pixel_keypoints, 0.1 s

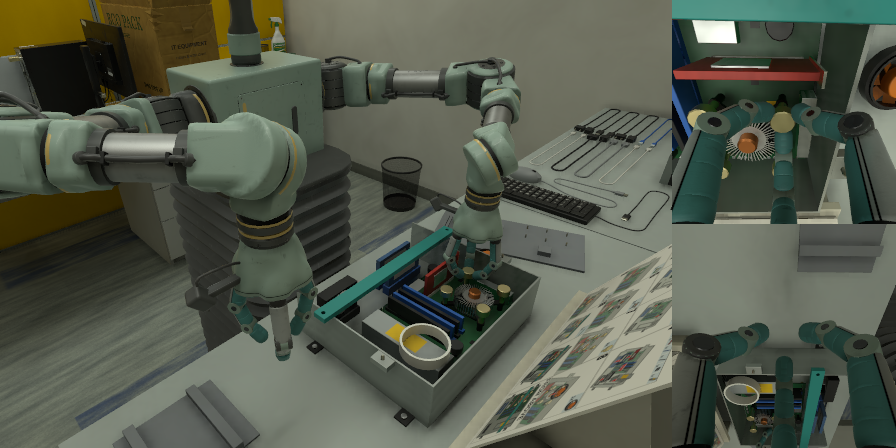R -71 140 550, 2 86 51, -26 -49 83, 32, tips 0 -24 147, 21 12 147, -21 12 147. L 261 90 857, 2 84 53, 25 -52 82, 18, tips 0 16 146, 16 -9 146, -14 -9 146. Base. Camera 587, -2 -86 -51

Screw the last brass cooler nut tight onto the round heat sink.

R433548499446685503440645496t500500500i500500500m500500500 L640496488632562491630573508t500485492i481511488m518511488 B500500500
